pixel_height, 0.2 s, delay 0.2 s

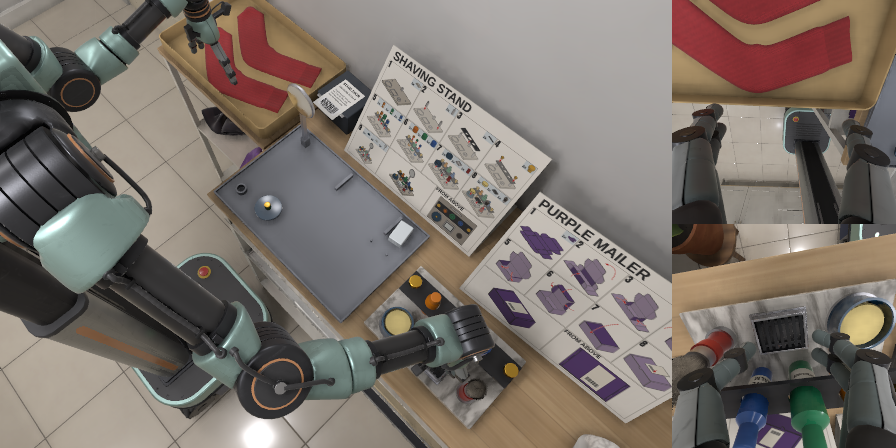R 200 958 146, 1 100 1, -62 0 78, 62, tips 0 -40 145, 12 39 147, -12 39 147. L -309 882 849, 0 100 0, 69 0 -73, 126, tips 0 75 145, 12 -74 147, -12 -74 147. Base. Camera 1032, 0 91 41, 100 0 0

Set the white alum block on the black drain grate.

R438331138500576500504t500498500i500502500m500502500 L213061150 B500500500
